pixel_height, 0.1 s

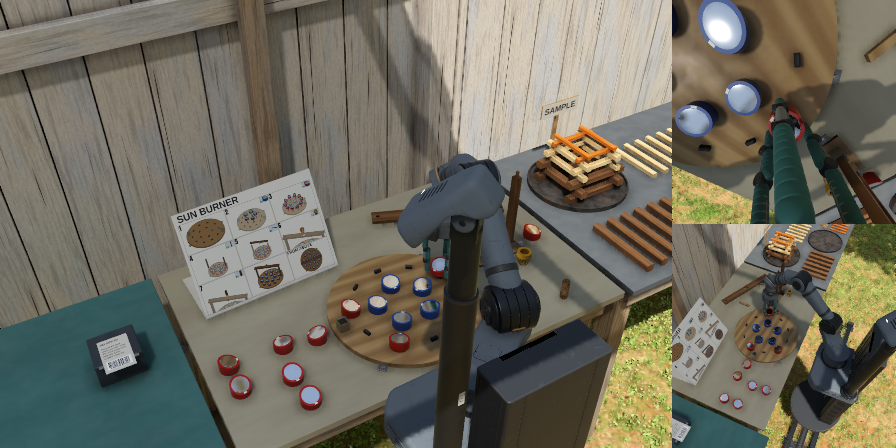R 237 1351 1515, 0 100 0, -46 0 89, 52. Base. Camera 1409, -3 62 79, 100 4 0

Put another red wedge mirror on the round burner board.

R439266055500500500494 B500500500
